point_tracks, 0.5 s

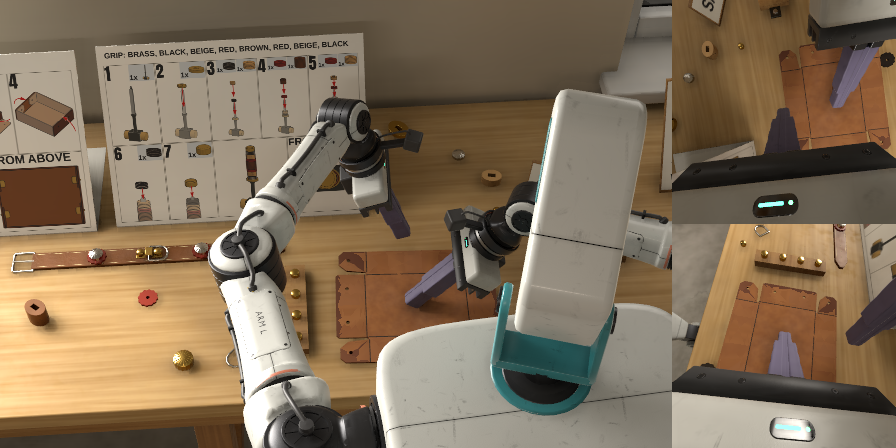R 123 114 1703, -57 53 63, -3 -78 62, 0. L 103 8 1747, 36 60 72, 2 76 -65, 0. Base. Camera 1407, -2 -64 -77
0: (464.5, 257.6, 1.627)
1: (415.1, 302.1, 1.697)
2: (414.1, 291.5, 1.709)
10: (375.0, 180.4, 1.661)
11: (400.3, 232.6, 1.740)
12: (399.6, 223.0, 1.753)
base: (0.000, 0.000, 0.000)

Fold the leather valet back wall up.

0: (464.3, 261.6, 1.631)
1: (416.0, 307.0, 1.700)
2: (415.0, 296.5, 1.713)
10: (377.1, 178.2, 1.673)
11: (401.8, 229.6, 1.753)
12: (401.0, 220.0, 1.766)
